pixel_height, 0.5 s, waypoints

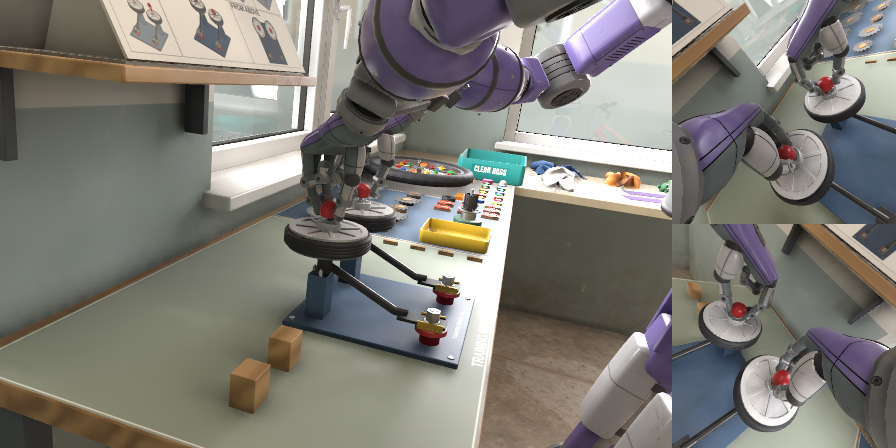R 61 180 860, 0 100 0, -98 0 -20, 19, tips 14 29 124, 24 62 125, 6 63 125, -10 41 59. L 12 181 718, 0 100 -1, 60 -1 -80, 18, tips 16 -31 124, 24 -63 125, 6 -63 125, -10 -41 59. Base. Camera 349, 3 27 96, 99 -10 0

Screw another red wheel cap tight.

R361187170500574500485t504527490i498487495m500487494r500501497 L329206170500572499485t501473490i497514495m499512495r500499498
